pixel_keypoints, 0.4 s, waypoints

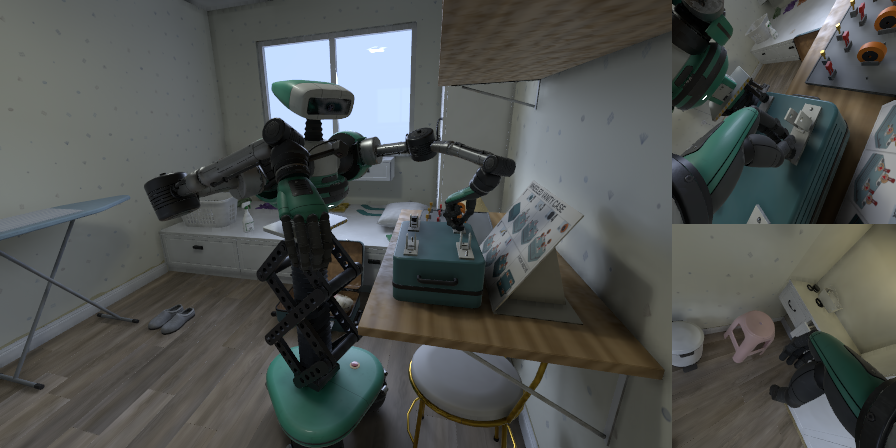R -34 55 553, 5 95 30, 34 27 -90, 42, tips 15 18 125, 21 75 125, 4 76 125, -12 76 122, -28 78 109. L 384 4 1003, 2 95 30, 63 23 -75, 0, tips 30 -54 117, 22 -58 125, 4 -57 124, -10 -43 56, -22 -42 51. Base. Camera 1336, -4 -95 -30

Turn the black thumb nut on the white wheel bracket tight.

R475445498474537503485559494t500500499i500500500m500500500r500500500l500500500 L625444499624502499619499499t491487493i498515494m501512494r500501500l501501500 B500500500
